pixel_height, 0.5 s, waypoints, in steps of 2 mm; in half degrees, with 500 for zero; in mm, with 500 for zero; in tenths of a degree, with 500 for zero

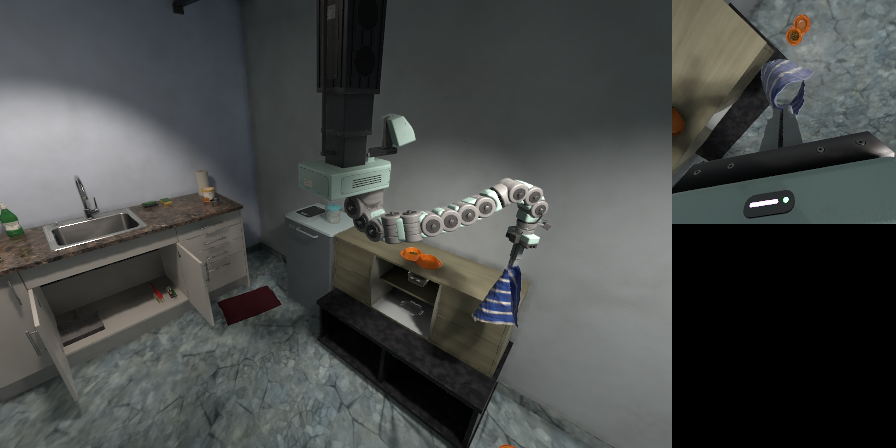R 753 621 1020, 0 100 0, 21 0 -98, 2. Base. Camera 1848, 1 41 91, 100 -3 0

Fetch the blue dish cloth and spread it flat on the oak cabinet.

R512262613500500500501 B594415434
